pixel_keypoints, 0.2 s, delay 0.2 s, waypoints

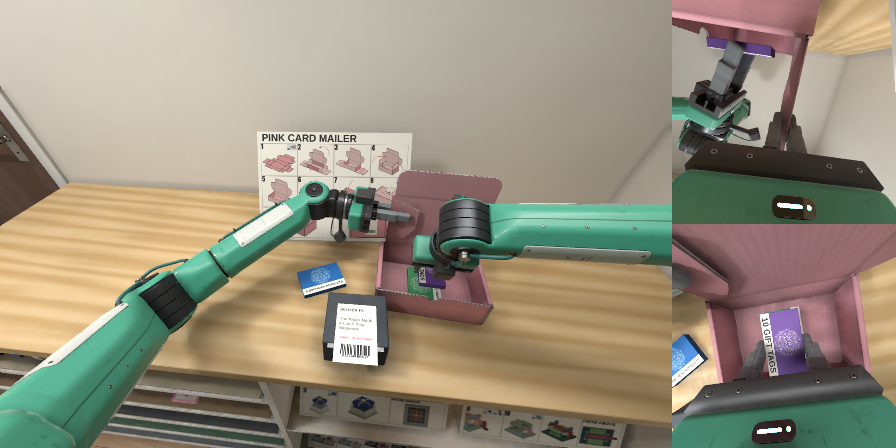R 209 98 602, 8 44 89, 98 11 -14, 53. L 155 -20 623, 98 16 -14, 21 -66 72, 8. Base. Camera 553, 0 -77 -64

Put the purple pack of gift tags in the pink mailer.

R601561579574581564602587568 L515475505567484502567492511 B500500500
